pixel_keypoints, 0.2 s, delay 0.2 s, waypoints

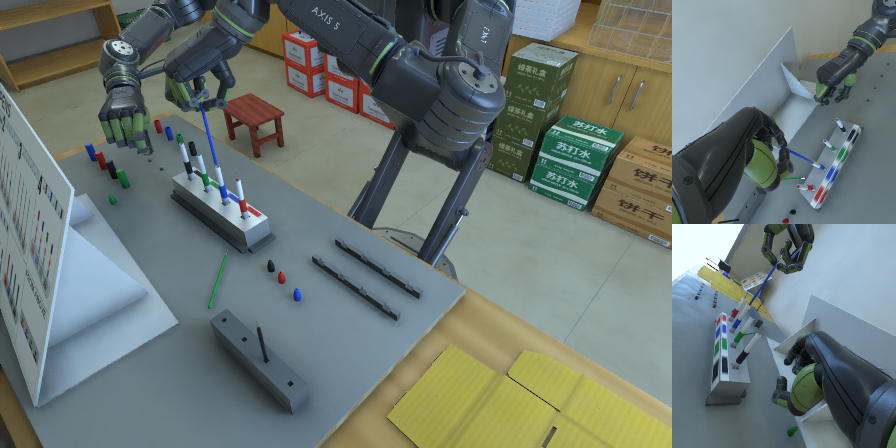R -346 -121 815, 20 96 19, 26 13 -96, 9, tips 18 30 106, 18 65 107, 6 43 74, -10 40 66, -22 39 60. L -203 -165 672, -5 76 65, 96 -14 24, 0, tips 17 -37 105, 20 -53 107, 6 -45 63, -10 -42 56, -22 -41 51. Base. Camera 1361, -3 -75 -66

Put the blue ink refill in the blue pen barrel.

R293301500313400503311400497t500500500i500500500r500500499l501500500 L354221507373342507360344507t501497499i500503498m500500500r500500500l501501501 B501499500
